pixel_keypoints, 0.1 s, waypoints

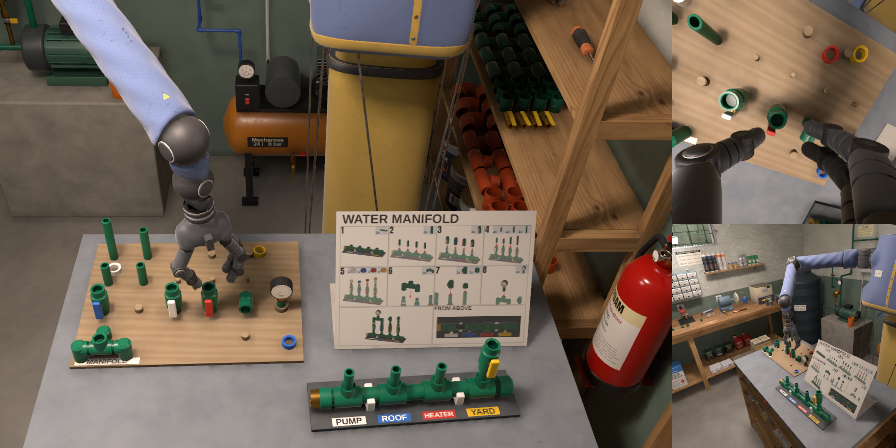R -260 108 1555, 2 72 70, 91 -29 28, 48, tips 0 -36 176, 15 35 178, -15 35 178. Base. Camera 2092, 5 -73 -68

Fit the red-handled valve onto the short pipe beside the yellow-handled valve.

R363511506355579506386563505t500500500i500500500m500500500 B500500499
